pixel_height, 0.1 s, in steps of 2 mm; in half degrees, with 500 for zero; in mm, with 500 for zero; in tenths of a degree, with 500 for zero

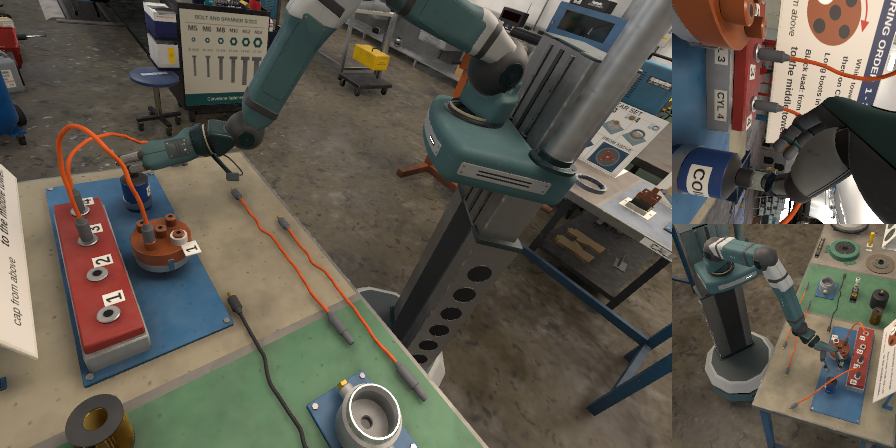R -323 442 621, -75 56 35, -53 -20 -83, 29, tips 15 25 124, 22 69 125, 4 69 125. Base. Camera 1403, 13 63 76, 98 -21 0

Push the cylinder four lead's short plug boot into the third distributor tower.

R153152482476518490500t500499500i501501500m500501500 B500500500
